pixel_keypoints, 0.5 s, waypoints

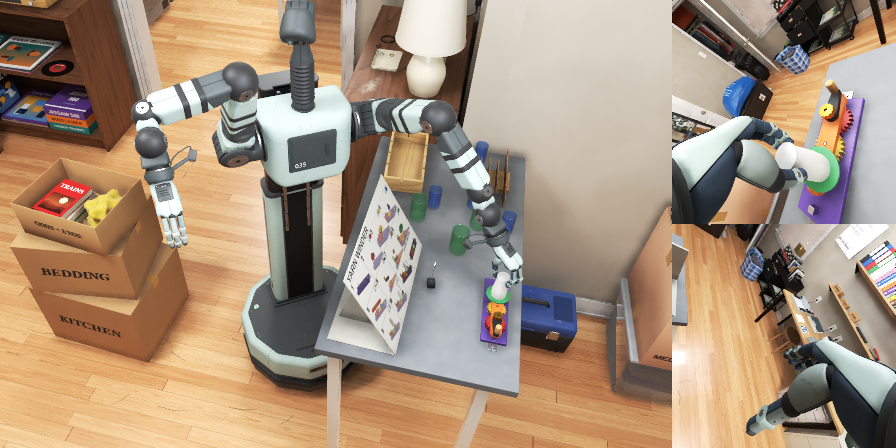R -364 8 1364, -1 71 71, 35 67 -66, 81, tips 13 -10 103, 18 89 104, 3 90 105, -11 90 102. L 468 153 1651, 0 72 70, -72 -49 50, 31, tips 13 -16 105, 20 -60 106, 4 -61 106, -8 -36 47. Base. Camera 1382, 1 -71 -71

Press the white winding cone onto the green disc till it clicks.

R333446500 L675533497655568499676587494t500508499i500491499m500490500r500501504 B500500500
